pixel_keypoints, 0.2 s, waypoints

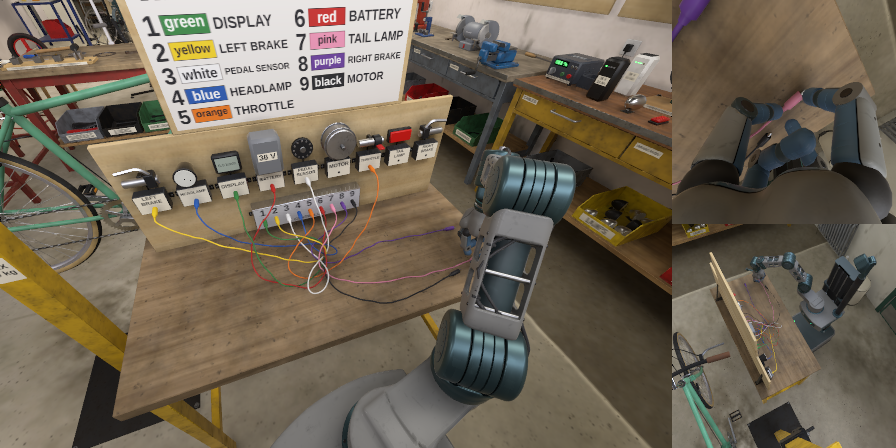R 402 88 832, 6 81 58, 36 52 -77, 12, tips 0 -16 157, 45 0 157, 0 15 157, 23 0 98. Base. Head -27 43. Camera 671, 0 -73 -69

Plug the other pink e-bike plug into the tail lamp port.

R642498515630544507635551516t500500500i500500500m500500500r500500501 B500500500 E501500
